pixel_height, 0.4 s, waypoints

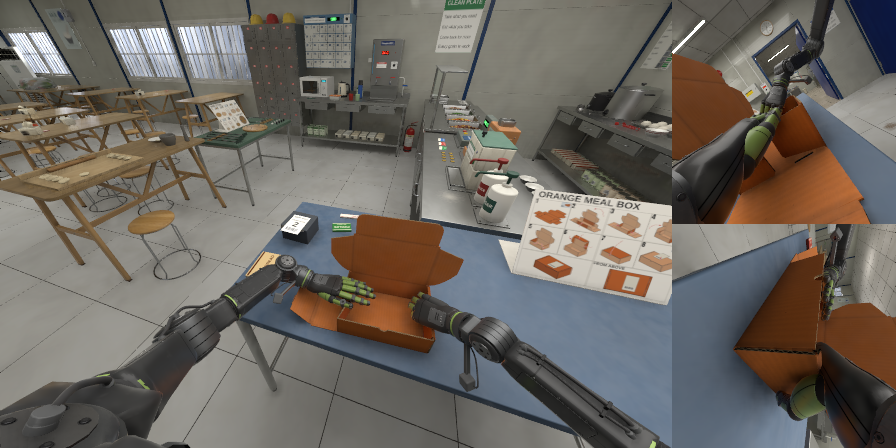R 260 607 366, 25 75 61, -92 0 39, 7, tips 10 35 122, 20 55 122, 4 59 123, -13 59 121, -28 61 109. L 26 618 384, 53 81 -23, -79 58 19, 27, tips 49 -105 75, 26 -141 100, 4 -153 102, -17 -145 98, -39 -122 87. Base. Camera 626, 0 60 80, 100 0 0

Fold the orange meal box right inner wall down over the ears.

R422316000503500499511t500492500i500509501m499507501r500508500l500507500 L343311000498500502503t503502503i501498497m500500500r500500501l498499499 B500500500
